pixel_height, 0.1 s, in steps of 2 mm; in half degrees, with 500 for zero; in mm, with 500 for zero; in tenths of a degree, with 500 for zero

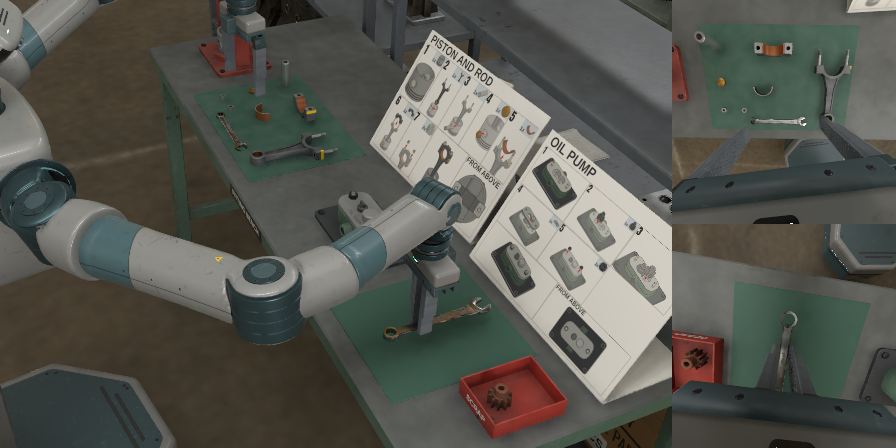R 174 1107 1149, 0 100 0, -42 0 91, 17. L -187 1005 1836, 0 100 0, 55 0 -83, 128. Base. Camera 1958, 1 61 79, 100 -2 0

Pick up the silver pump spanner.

R424307434500471500483 L244076477500500500500 B500500500
